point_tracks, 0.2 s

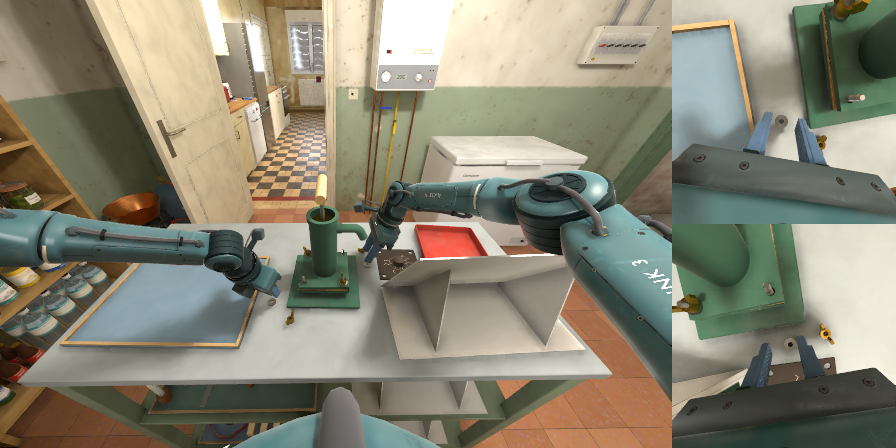R 95 87 666, -34 76 55, -4 -60 80, 36. L -170 167 570, 14 57 81, 92 22 -31, 33. Base. Camera 524, 0 -80 -59
0: (385.5, 221.3, 0.600)
1: (368.4, 259.1, 0.644)
2: (365.6, 246.0, 0.689)
10: (246.4, 269.6, 0.473)
11: (276.8, 292.1, 0.561)
12: (259.4, 285.6, 0.578)
base: (0.000, 0.000, 0.000)

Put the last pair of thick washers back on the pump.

0: (385.0, 223.4, 0.603)
1: (366.9, 259.6, 0.651)
2: (365.4, 247.1, 0.693)
10: (246.4, 269.7, 0.473)
11: (276.8, 292.1, 0.561)
12: (259.4, 285.6, 0.578)
